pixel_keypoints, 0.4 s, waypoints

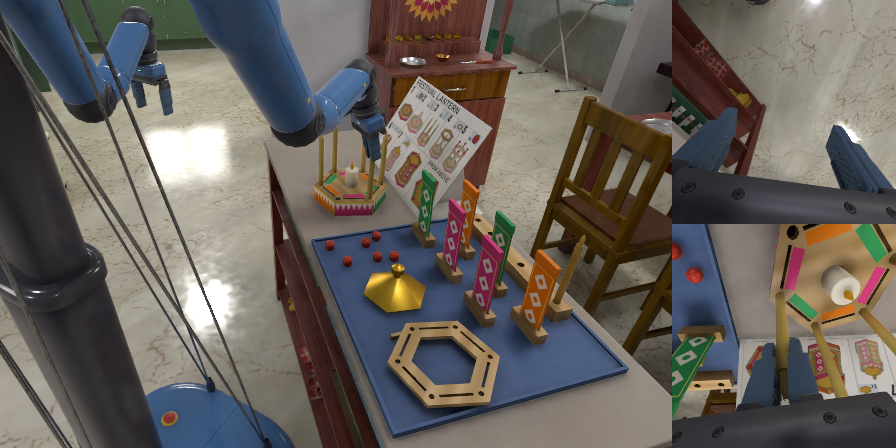R 99 -187 1224, 21 73 65, -44 -53 72, 14. L -515 -334 1304, -3 82 57, -87 -30 38, 94. Base. Camera 1535, 3 -82 -57

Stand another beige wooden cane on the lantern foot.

R529344508537404512534400504 L310259501305318501334330501 B500500500
